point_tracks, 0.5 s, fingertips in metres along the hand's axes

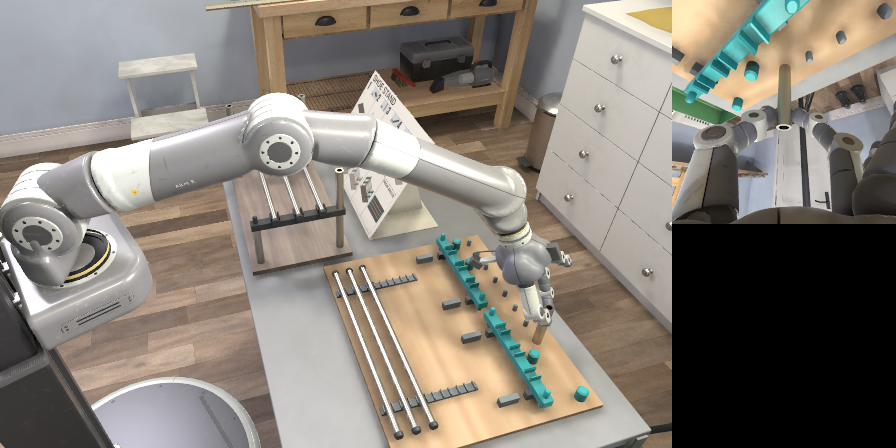R 410 166 1020, 46 79 40, 42 -59 69, 17, tips 0 -21 176, 30 124 157, 0 19 178, -30 124 157. Base. Camera 900, -1 -76 -64
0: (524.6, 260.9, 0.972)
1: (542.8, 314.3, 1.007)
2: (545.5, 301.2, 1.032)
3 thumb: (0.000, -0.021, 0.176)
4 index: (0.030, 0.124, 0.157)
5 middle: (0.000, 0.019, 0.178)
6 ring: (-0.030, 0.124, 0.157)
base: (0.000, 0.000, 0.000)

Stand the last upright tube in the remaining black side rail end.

0: (527.5, 252.2, 0.958)
1: (546.4, 303.7, 0.999)
2: (547.8, 296.5, 1.012)
3 thumb: (0.000, -0.009, 0.171)
4 index: (0.030, 0.115, 0.165)
5 middle: (0.000, 0.000, 0.171)
6 ring: (-0.030, 0.114, 0.165)
